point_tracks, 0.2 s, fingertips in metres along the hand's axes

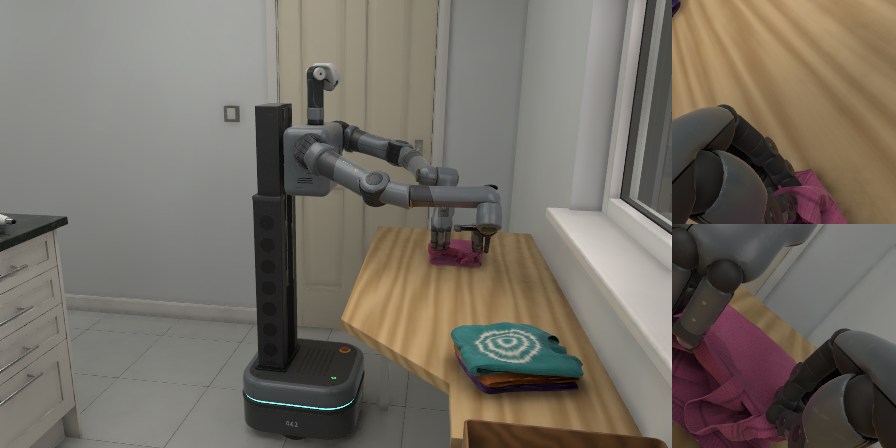R 454 84 1842, 7 83 56, 16 -56 81, 0, tips 16 52 118, 24 54 123, 6 57 125, -13 50 121. L 333 69 1888, 4 87 49, 19 -49 85, 0, tips 17 -44 120, 24 -58 125, 6 -56 125, -13 -51 121. Base. Camera 614, 0 -97 -26
0: (478.8, 218.3, 1.775)
1: (476.1, 251.1, 1.834)
2: (475.9, 247.4, 1.850)
3 thumb: (0.016, 0.052, 0.118)
4 index: (0.024, 0.054, 0.123)
5 middle: (0.006, 0.057, 0.125)
6 ring: (-0.013, 0.050, 0.121)
10: (437.7, 211.9, 1.830)
11: (435.9, 242.4, 1.897)
12: (435.7, 245.5, 1.880)
13 thumb: (0.017, -0.044, 0.120)
14 index: (0.024, -0.058, 0.125)
15 middle: (0.006, -0.056, 0.125)
16 ring: (-0.013, -0.051, 0.121)
base: (0.000, 0.000, 0.000)

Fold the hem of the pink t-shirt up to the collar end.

0: (478.9, 218.4, 1.775)
1: (476.2, 251.3, 1.834)
2: (476.0, 247.5, 1.850)
3 thumb: (0.022, 0.073, 0.105)
4 index: (0.022, 0.034, 0.113)
5 middle: (0.006, 0.044, 0.118)
6 ring: (-0.013, 0.051, 0.121)
10: (437.6, 211.9, 1.829)
11: (435.9, 242.4, 1.897)
12: (435.7, 245.6, 1.879)
13 thumb: (0.022, -0.073, 0.104)
14 index: (0.023, -0.033, 0.113)
15 middle: (0.006, -0.045, 0.118)
